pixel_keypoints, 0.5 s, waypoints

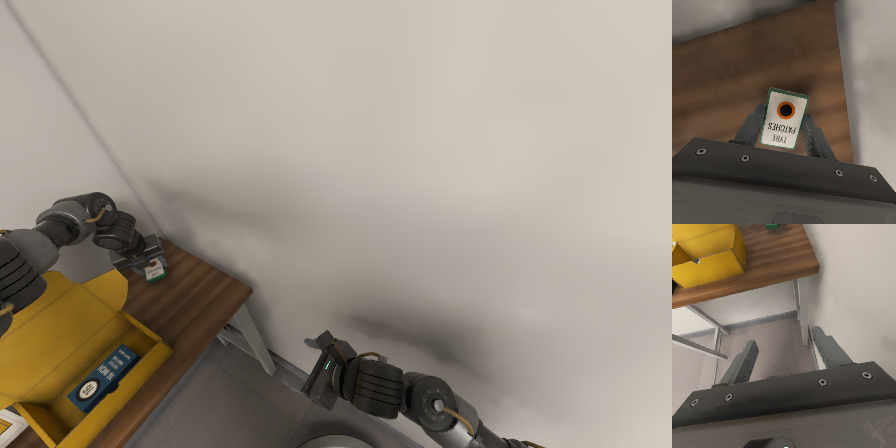R -77 295 603, -71 14 70, 47 -65 60, 76. L -544 127 837, -11 54 83, 84 -39 37, 51. Base. Head 0 47. Camera 736, 0 -68 -73

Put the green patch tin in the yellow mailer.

R503723500 L288510365330524390307535410 B500500500
